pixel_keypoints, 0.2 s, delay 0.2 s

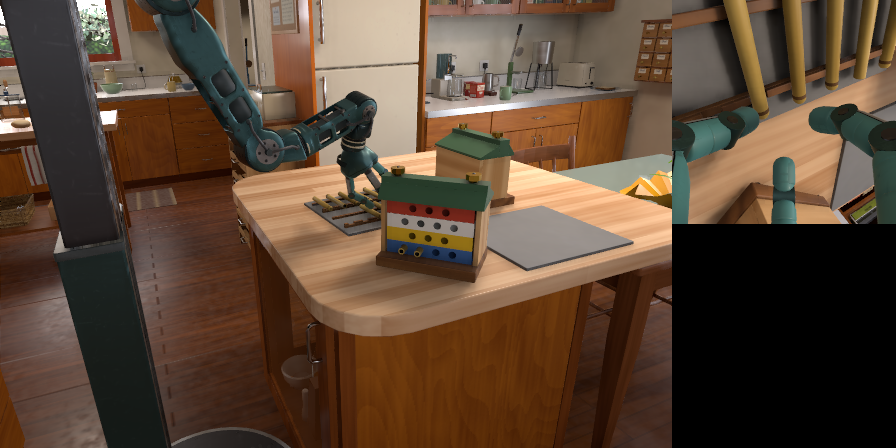R 114 -64 1231, 51 78 36, 84 -38 -39, 43, tips 0 -30 153, 26 15 153, -26 15 153. Base. Camera 1377, -3 -93 -37

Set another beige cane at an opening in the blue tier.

R536388551534454546558450534i500500500m500500500 B500500500
